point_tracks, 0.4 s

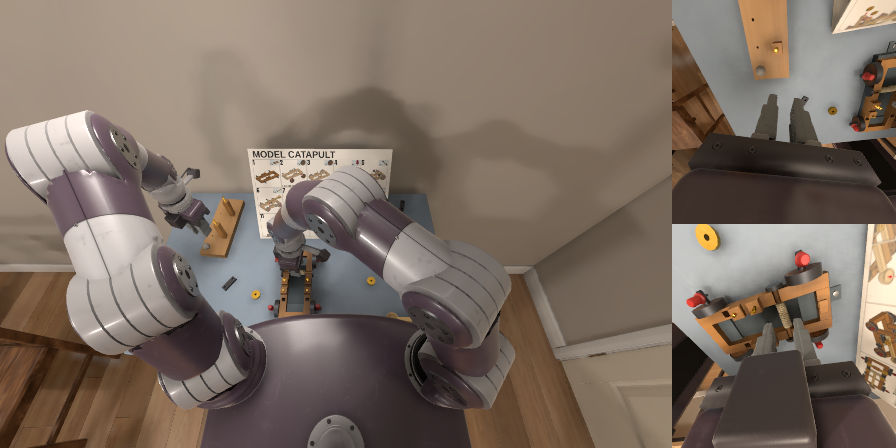R -113 125 784, -1 54 84, 13 -84 53, 28. L -370 16 743, 1 54 84, 94 28 -18, 21. Base. Head 0 57. Camera 806, 0 -54 -84
0: (290.4, 246.8, 0.683)
1: (294.2, 273.6, 0.771)
2: (297.6, 258.4, 0.797)
10: (178.9, 202.5, 0.642)
11: (206.8, 230.8, 0.739)
12: (194.2, 226.7, 0.746)
base: (0.000, 0.000, 0.000)
head: (0.000, 1.001)

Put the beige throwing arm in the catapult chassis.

0: (301.4, 245.2, 0.665)
1: (298.8, 271.2, 0.755)
2: (310.3, 259.3, 0.776)
10: (179.0, 202.5, 0.642)
11: (206.8, 230.8, 0.739)
12: (194.2, 226.6, 0.747)
